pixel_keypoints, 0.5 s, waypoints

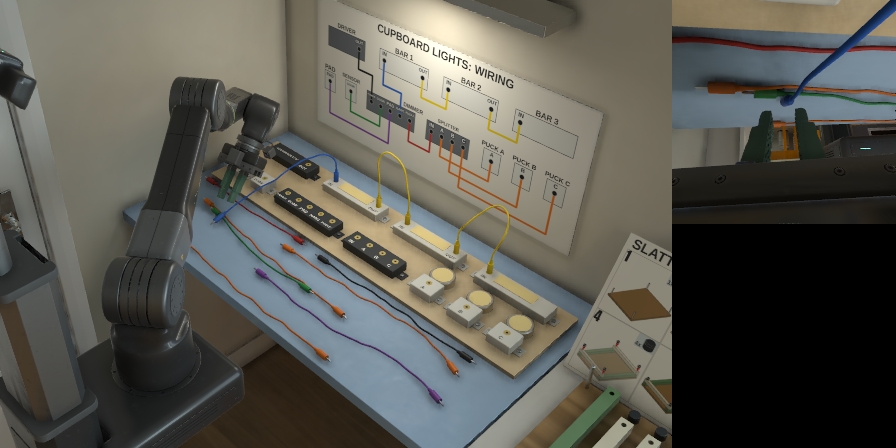R -269 -69 2003, -40 92 0, 82 36 -45, 21. Camera 1233, 1 -79 -61

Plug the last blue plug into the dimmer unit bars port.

R408414484381472495388482494
